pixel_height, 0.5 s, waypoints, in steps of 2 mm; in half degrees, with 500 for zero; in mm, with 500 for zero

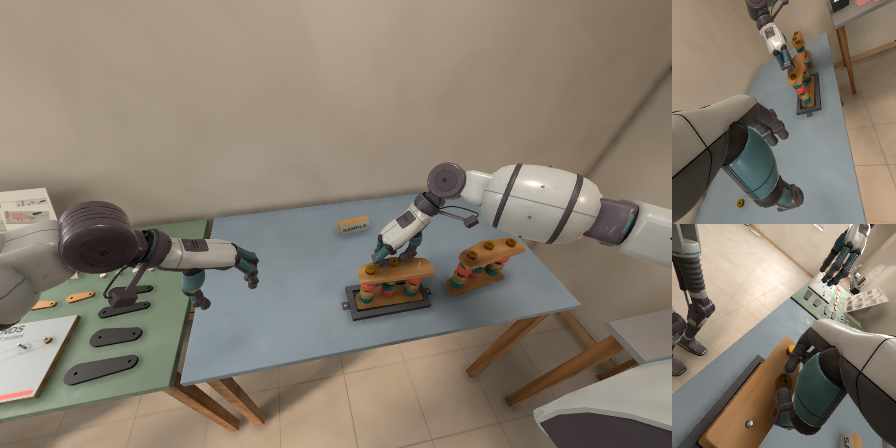R 158 579 448, 0 100 1, -94 0 -34, 14, tips 24 34 133, 26 83 135, 9 54 93. L -233 500 310, 0 100 0, -81 0 -59, 79, tips 22 -8 153, 34 -107 155, 9 -108 155. Camera 1528, 0 70 72, 100 0 0

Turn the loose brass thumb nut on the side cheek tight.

R392262473500369499495t500504500i500496501m500500500 L227289514500500500500t500500500i500500500m500500500
